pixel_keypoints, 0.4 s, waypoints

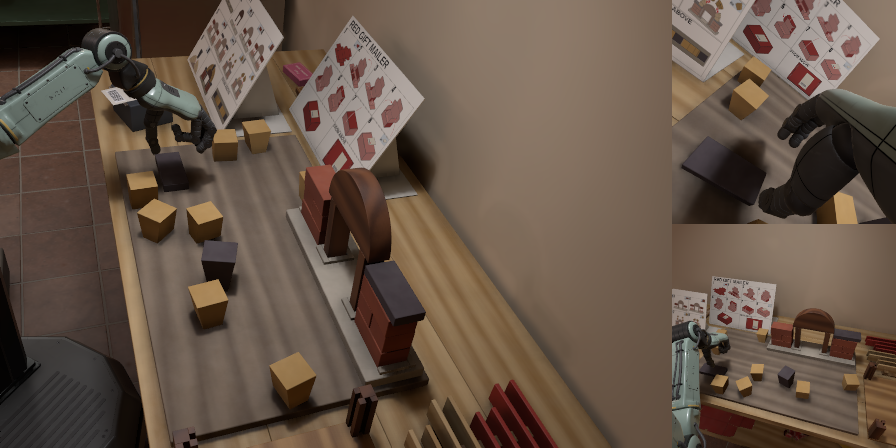R -333 -168 1386, -12 77 63, 93 -14 34, 72, tips 20 10 149, 31 101 150, 8 101 150, -13 49 80. Base. Camera 926, 12 -76 -64

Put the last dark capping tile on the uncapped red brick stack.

R333319541313394539358387539t500500500i500500500m500500500r500500499 B500500500
